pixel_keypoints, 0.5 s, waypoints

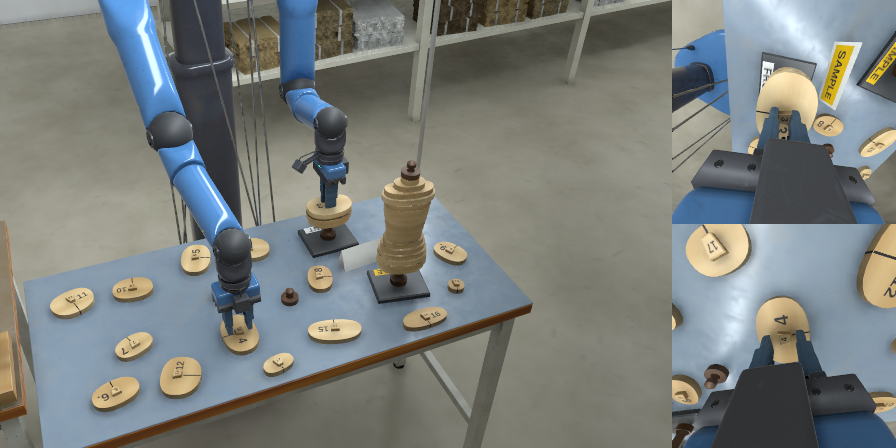R -216 223 1534, -3 79 61, -91 23 -35, 34. L -19 -61 1753, -3 79 61, 40 57 -72, 17. Base. Camera 1166, 3 -79 -62

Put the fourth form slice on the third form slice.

R399591502 L493406502493469505490462498 B500500500
